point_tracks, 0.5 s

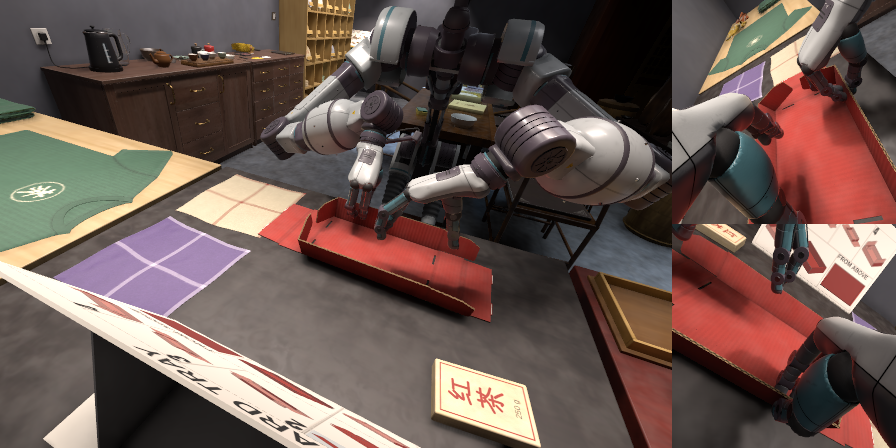R 65 -30 786, -9 82 57, -41 49 -77, 0, tips 21 44 152, 30 62 153, 5 62 153. L 167 22 618, -11 82 57, 98 20 -10, 119, tips 21 14 152, 30 -128 154, 6 -130 154. Base. Camera 1271, 10 -82 -56
0: (367.4, 168.4, 0.718)
1: (361.5, 209.4, 0.793)
2: (358.9, 213.0, 0.778)
3: (0.021, 0.044, 0.152)
4: (0.030, 0.062, 0.153)
5: (0.005, 0.062, 0.153)
10: (434.5, 180.8, 0.550)
11: (452.0, 240.6, 0.611)
12: (383.3, 227.0, 0.625)
13: (0.021, 0.014, 0.152)
14: (0.030, -0.128, 0.154)
15: (0.006, -0.130, 0.154)
base: (0.000, 0.000, 0.000)

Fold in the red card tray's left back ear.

0: (366.9, 170.1, 0.719)
1: (361.0, 210.8, 0.796)
2: (358.3, 214.3, 0.780)
3: (0.022, 0.062, 0.146)
4: (0.029, 0.053, 0.149)
5: (0.006, 0.054, 0.149)
10: (459.2, 181.1, 0.525)
11: (468.0, 239.3, 0.602)
12: (401.2, 233.2, 0.581)
14: (0.030, -0.129, 0.154)
15: (0.005, -0.131, 0.154)
